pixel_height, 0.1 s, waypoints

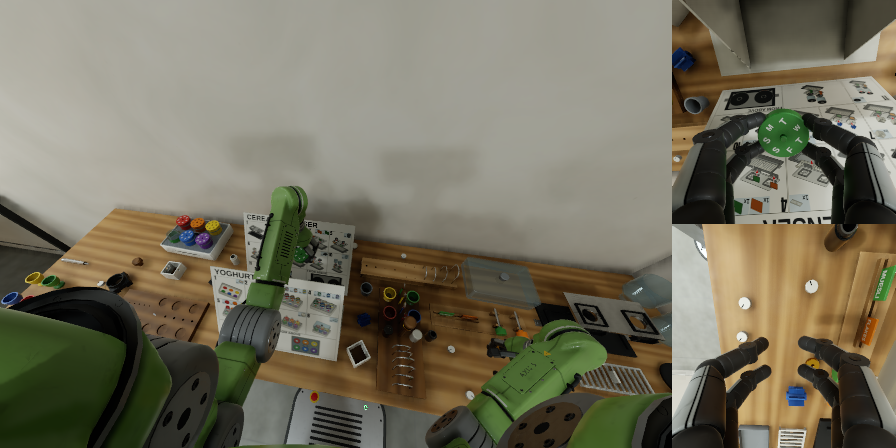R 478 760 105, 0 100 0, 8 0 100, 32, tips 18 -24 147, 18 24 147, -18 24 147, -18 -23 146. L -121 659 416, 0 100 0, -96 0 27, 38, tips 19 26 146, 18 -28 146, -18 -28 146, -18 27 146. Base. Camera 880, 0 77 64, 100 0 0

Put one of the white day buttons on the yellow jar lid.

R499363119500500500501t500500500i500500499m500500500r500499500 L300253220500501500485t499469486i502544479m502544478r502458479 B499525500
